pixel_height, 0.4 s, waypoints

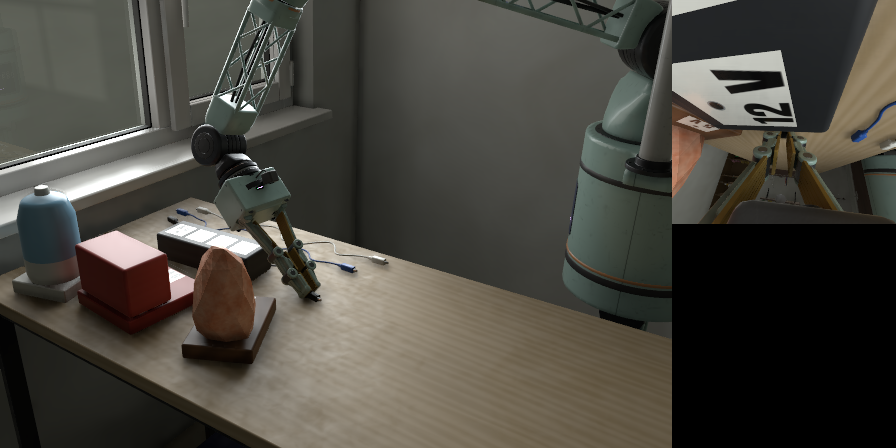R -55 617 1125, 54 64 -55, 72 0 70, 12. Base. Camera 643, 0 40 92, 100 -1 0

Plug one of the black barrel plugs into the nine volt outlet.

R302252071518486520495 B500500500
